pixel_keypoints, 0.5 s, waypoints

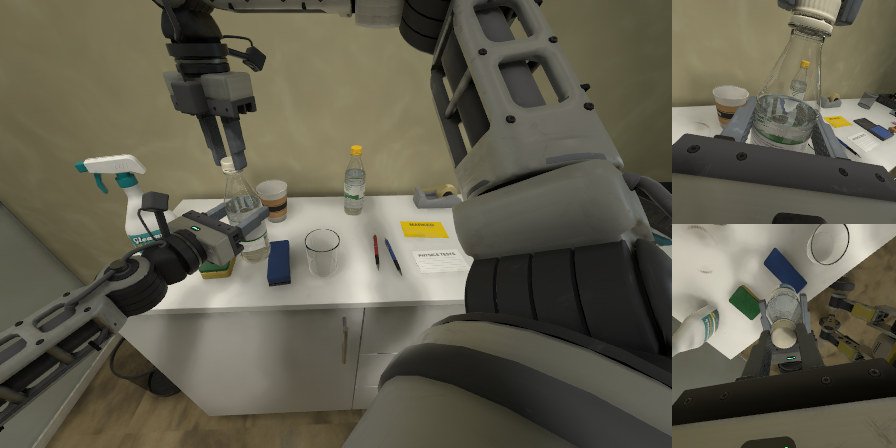R -174 -106 387, 0 79 61, 92 25 -32, 30. L -169 -31 457, 47 -53 70, 88 28 -37, 62. Camera 445, 0 -80 -61

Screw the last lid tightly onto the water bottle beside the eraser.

R371277507392403500397408511 L358529496427480501398466493
